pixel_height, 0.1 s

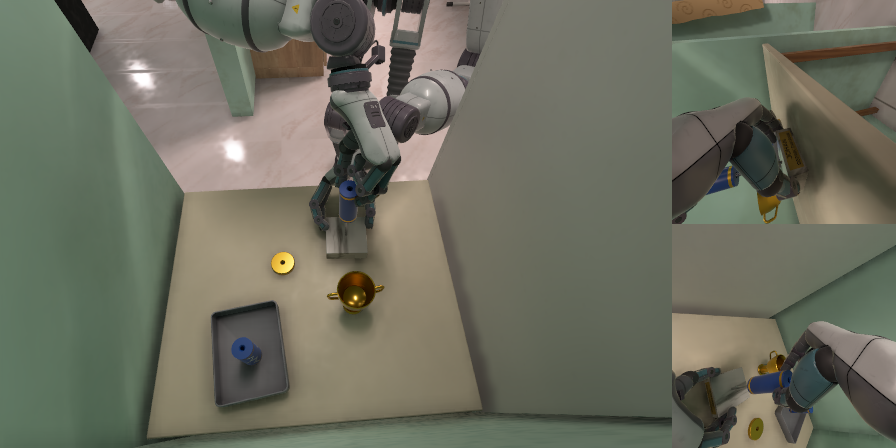R 38 514 342, -30 92 -27, 62 -3 -78, 17, tips 21 31 153, 23 80 154, 9 56 79. L 35 693 373, 4 48 -88, 100 -1 5, 81, tips 20 -8 153, 29 -111 155, 5 -106 154. Base. Camera 723, 1 88 47, 100 -2 0

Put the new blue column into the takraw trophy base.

R350201167500500500485t502523494i503479493m500500500 L345222026501500500485t506468497i500523499m501510499 B500500500
